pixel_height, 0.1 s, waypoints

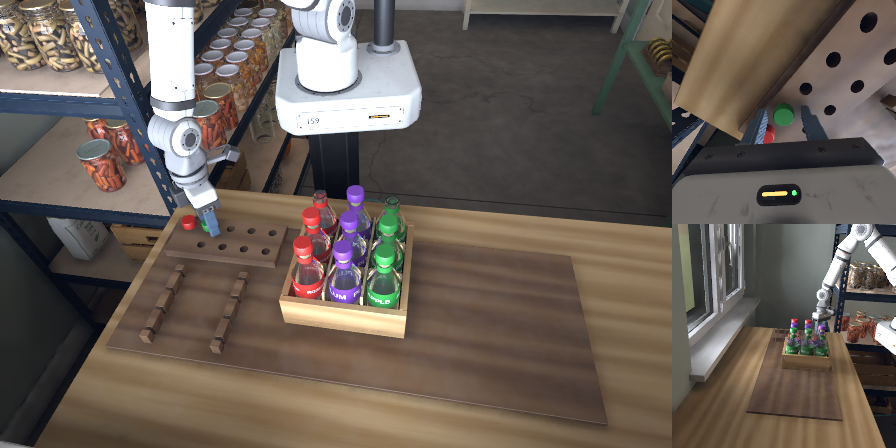R -304 660 641, 0 100 0, 57 0 -82, 48. Camera 702, -4 73 69, 100 5 0

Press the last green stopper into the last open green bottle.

R208221042501500499460
